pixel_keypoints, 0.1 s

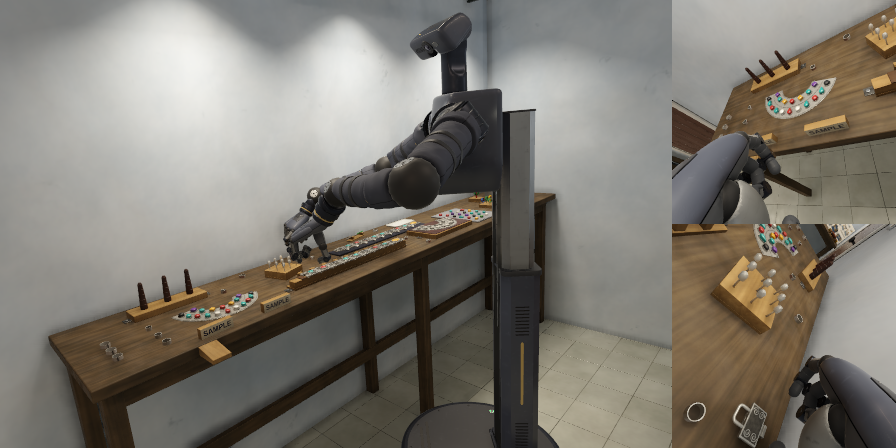R -168 89 1809, -11 91 40, -71 21 -68, 30, tips 16 16 107, 16 78 107, 7 43 74, -10 40 66, -21 39 60. L -70 108 1174, 9 97 22, 94 -1 -33, 28, tips 16 -17 107, 17 -77 108, 6 -44 74, -10 -40 66, -21 -39 60. Base. Camera 521, -9 -97 -22

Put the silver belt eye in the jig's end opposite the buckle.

R461500504463536505454541504t500500500i500500500m500500500r500500500l500500500 L469494500481559501466558499t500500500i500500500m500500500l500500500 B500500500
